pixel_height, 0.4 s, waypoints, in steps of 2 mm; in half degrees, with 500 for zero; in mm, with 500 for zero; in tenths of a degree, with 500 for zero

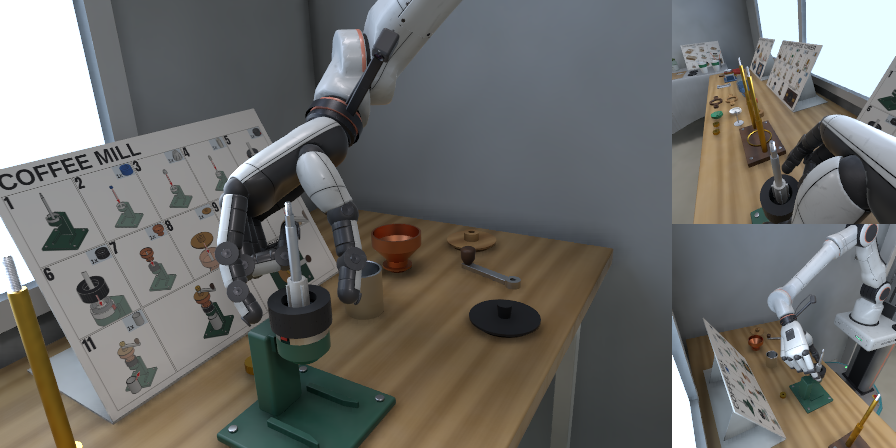R -53 238 459, 17 77 -61, -96 -1 -27, 47, tips 21 20 177, 21 114 178, 9 62 105, -14 57 93, -30 56 84. Base. Camera 1168, -3 35 94, 100 8 0

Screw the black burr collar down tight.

R300294465532493509501t500500500m500500500r500500501l500500500 B500500500
